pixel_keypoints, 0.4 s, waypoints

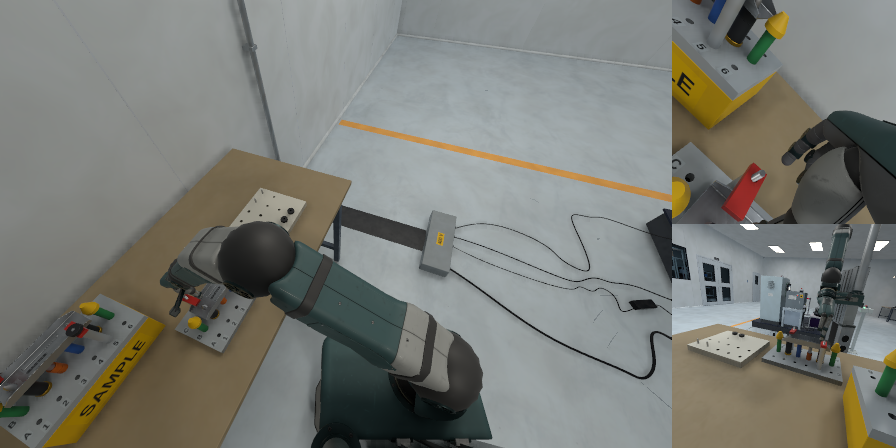R -458 209 758, 1 57 82, -94 -27 19, 44, tips 15 6 124, 15 87 125, 7 44 74. Base. Head 0 54. Camera 898, 0 -59 -81

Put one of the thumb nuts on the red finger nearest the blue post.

R339558514370589510351577515t500500500i499501500m500500500 B500500500
